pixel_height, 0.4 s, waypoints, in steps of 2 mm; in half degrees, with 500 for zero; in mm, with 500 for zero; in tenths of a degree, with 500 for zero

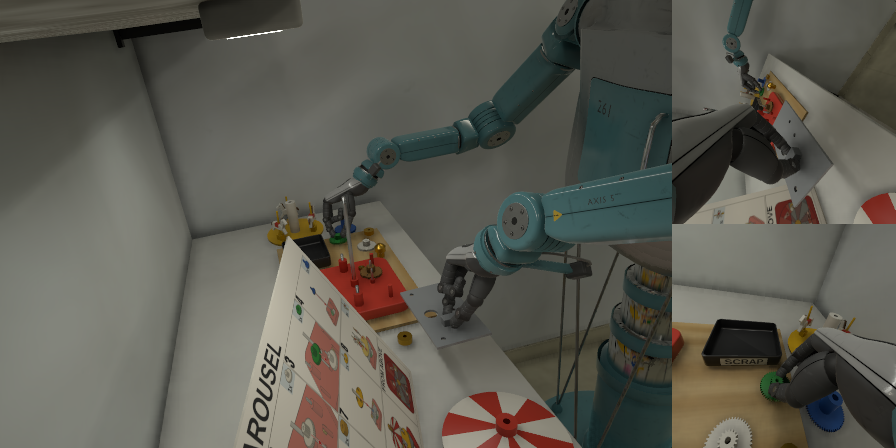R -59 505 989, -14 88 -45, -95 0 30, 3, tips 16 34 124, 16 59 125, 7 45 64. L 118 437 548, -37 93 -8, 21 0 -98, 3, tips 16 -34 124, 16 -58 125, 6 -45 63. Base. Camera 1338, -6 44 90, 99 13 0

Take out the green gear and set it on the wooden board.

R338233414500500500498t500502499i500497499m500500502 L451312451500500500497t501493498i501507498m500501501 B500500500
